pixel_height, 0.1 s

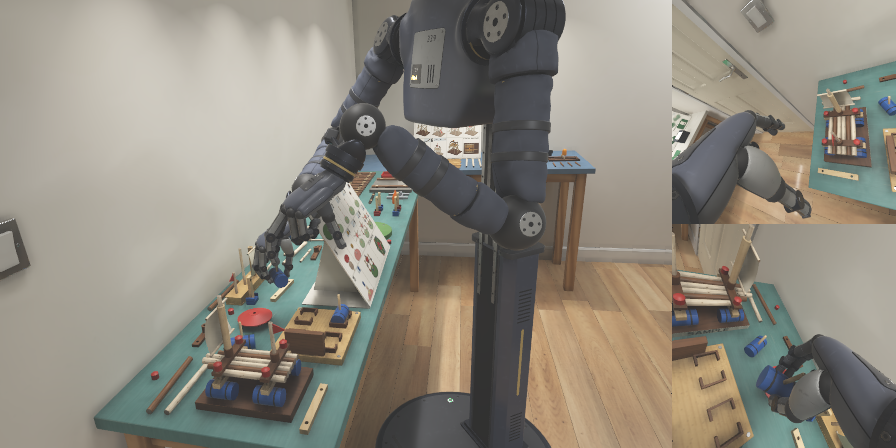R -178 472 996, 1 100 0, -91 0 -41, 28, tips 15 24 124, 23 66 126, 6 67 125, -10 43 56, -22 42 51. L -68 291 707, 0 100 0, 94 0 33, 96, tips 15 12 123, 24 -105 124, 6 -106 125, -10 -40 66, -22 -39 60. Base. Camera 620, -2 33 94, 100 7 0

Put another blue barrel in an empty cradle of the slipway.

R291286133501531501485t502519495i499489497m499492497r500500500l501500501 L307248328500500500500t500500500i500500500m500500500r500500501l500500500 B500500500
